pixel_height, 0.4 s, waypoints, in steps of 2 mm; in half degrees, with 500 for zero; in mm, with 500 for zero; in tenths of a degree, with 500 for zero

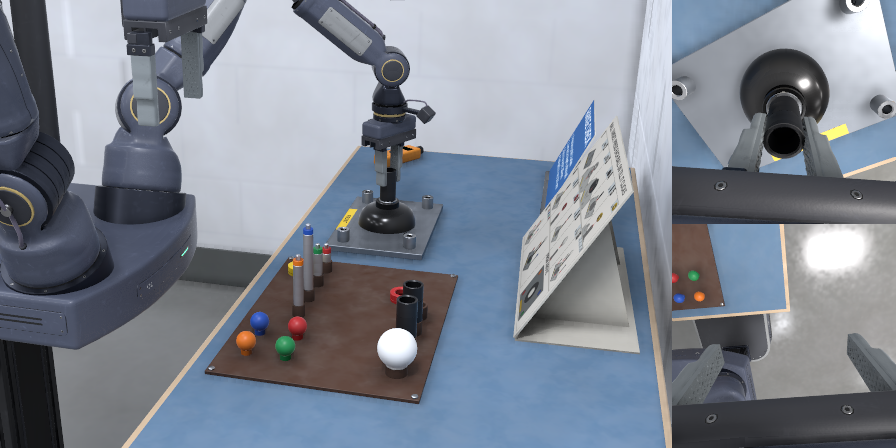R -175 253 988, 0 100 0, -24 0 -97, 110. L 108 609 1770, 1 100 0, -70 1 -72, 31. Base. Camera 1482, 0 37 93, 100 -1 0

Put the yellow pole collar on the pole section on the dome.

R171099614 L387176436501500501523 B500500500
